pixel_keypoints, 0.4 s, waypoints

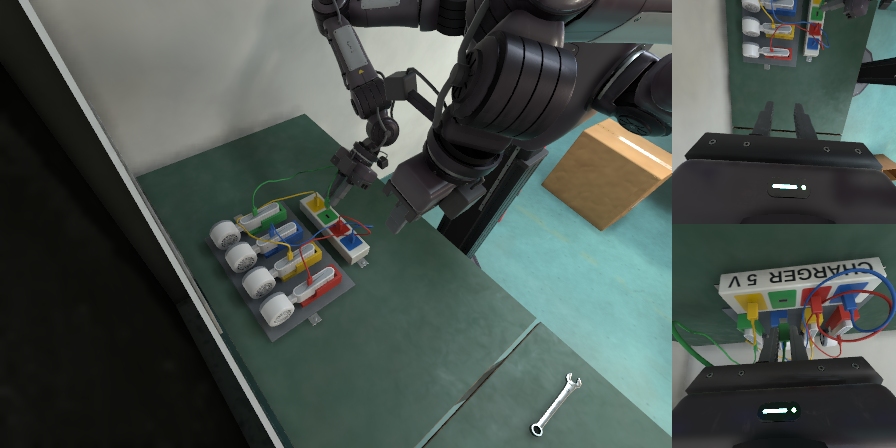R -13 -64 854, -58 76 29, 61 65 -46, 15. L 91 -10 438, -20 45 87, 79 -45 42, 29. Base. Camera 734, 7 -61 -79

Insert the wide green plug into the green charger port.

R522412517492464513497471521 L614402500 B500500500
